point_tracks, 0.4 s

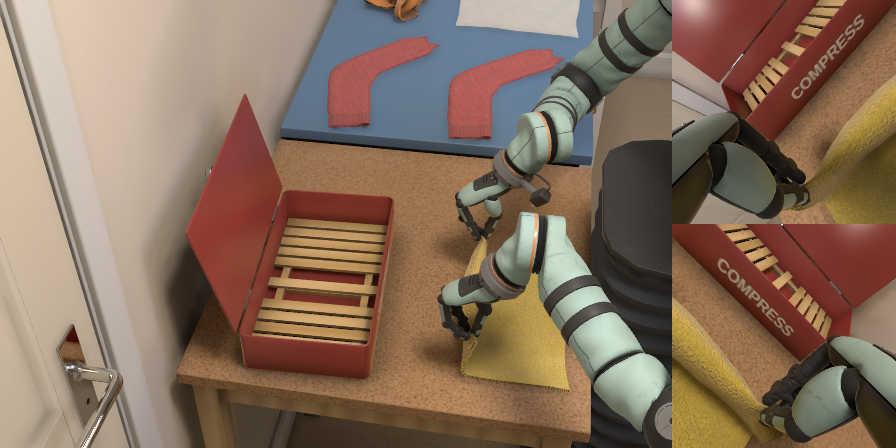R 223 14 1449, 11 78 62, -97 -5 23, 0, tips 12 27 104, 18 38 104, 3 36 105. L 180 147 1294, 10 77 64, 97 5 -22, 0, tips 12 -24 105, 18 -37 104, 3 -36 104. Base. Camera 1039, -4 -76 -65
0: (475.4, 170.2, 1.375)
1: (482.6, 232.3, 1.447)
2: (469.8, 231.7, 1.452)
3: (0.012, 0.027, 0.104)
4: (0.018, 0.038, 0.104)
5: (0.003, 0.036, 0.105)
10: (461.6, 265.0, 1.217)
11: (470.2, 328.3, 1.291)
12: (455.9, 327.3, 1.296)
13: (0.012, -0.024, 0.105)
14: (0.018, -0.037, 0.104)
15: (0.003, -0.036, 0.104)
base: (0.000, 0.000, 0.000)

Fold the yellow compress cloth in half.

0: (518.9, 193.6, 1.382)
1: (533.3, 253.4, 1.451)
2: (520.4, 253.9, 1.457)
3: (0.016, 0.058, 0.089)
4: (0.014, 0.019, 0.092)
5: (0.005, 0.027, 0.099)
10: (509.5, 289.9, 1.227)
11: (526.6, 351.4, 1.295)
12: (512.2, 351.6, 1.301)
13: (0.017, -0.059, 0.089)
14: (0.014, -0.018, 0.093)
15: (0.005, -0.027, 0.099)
